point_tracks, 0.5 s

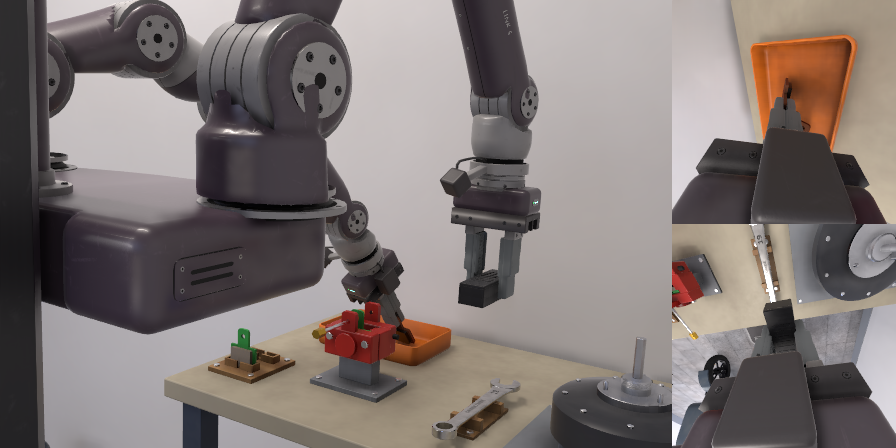R 190 75 930, -4 98 17, 83 13 -55, 31. L 100 162 1319, 40 77 50, -64 62 -44, 4. Base. Camera 427, 4 -99 -16
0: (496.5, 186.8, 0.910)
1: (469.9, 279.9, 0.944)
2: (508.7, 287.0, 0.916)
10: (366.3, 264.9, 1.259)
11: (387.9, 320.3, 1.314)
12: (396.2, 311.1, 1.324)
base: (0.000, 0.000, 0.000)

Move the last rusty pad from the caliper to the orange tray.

0: (496.6, 186.7, 0.910)
1: (481.4, 281.9, 0.936)
2: (496.7, 284.7, 0.925)
10: (365.9, 262.0, 1.257)
11: (388.3, 316.9, 1.313)
12: (395.3, 309.2, 1.322)
